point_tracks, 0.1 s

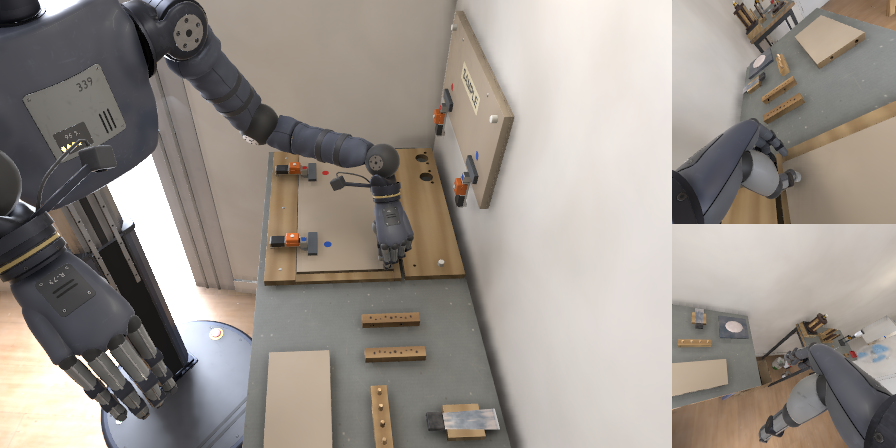R -218 139 538, 1 69 72, 77 45 -45, 96, tips 15 -12 123, 21 106 124, 4 106 125, -13 107 122, -28 104 102. L 107 77 1145, 1 68 73, -21 -71 67, 11, tips 14 -29 123, 15 -67 125, 6 -43 74, -10 -40 66, -21 -39 60. Base. Camera 1783, -1 -69 -72
0: (86.3, 286.3, 0.451)
1: (96.8, 325.3, 0.564)
2: (162.1, 387.6, 0.512)
3: (0.015, -0.012, 0.123)
4: (0.021, 0.106, 0.124)
5: (0.004, 0.106, 0.125)
6: (-0.013, 0.107, 0.122)
7: (-0.028, 0.104, 0.102)
10: (386.1, 220.6, 1.057)
11: (380.9, 252.0, 1.156)
12: (384.7, 262.5, 1.135)
13: (0.014, -0.029, 0.123)
14: (0.015, -0.067, 0.125)
15: (0.006, -0.043, 0.074)
16: (-0.010, -0.040, 0.066)
17: (-0.021, -0.039, 0.060)
base: (0.000, 0.000, 0.000)

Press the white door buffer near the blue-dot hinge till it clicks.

0: (90.5, 286.4, 0.451)
1: (99.8, 325.3, 0.563)
2: (165.6, 387.8, 0.511)
10: (387.7, 216.7, 1.044)
11: (382.0, 248.9, 1.143)
12: (386.3, 260.5, 1.119)
13: (0.015, -0.025, 0.125)
15: (0.006, -0.044, 0.074)
17: (-0.021, -0.039, 0.059)
